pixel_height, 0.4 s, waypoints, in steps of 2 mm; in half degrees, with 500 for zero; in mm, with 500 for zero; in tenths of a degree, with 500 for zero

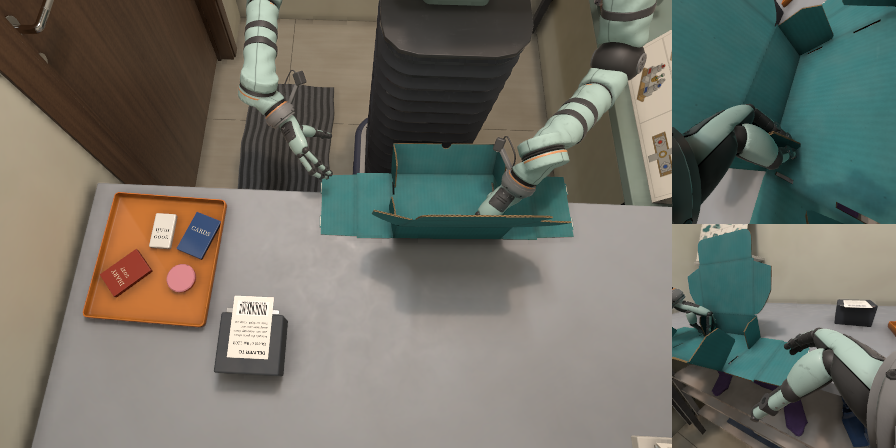R -31 867 469, 77 64 -8, -1 -11 -99, 81, tips 13 -11 103, 18 89 104, 4 90 105. L 301 915 335, 3 100 3, 65 -4 75, 0, tips 11 -33 103, 18 -41 105, 2 -43 104. Base. Camera 1779, -1 94 33, 100 1 0

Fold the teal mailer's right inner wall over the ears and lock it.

R316153442503507483500t500500500i500500500m500500500 L480219428501500499500t508466479i497524485m503512493 B499500500
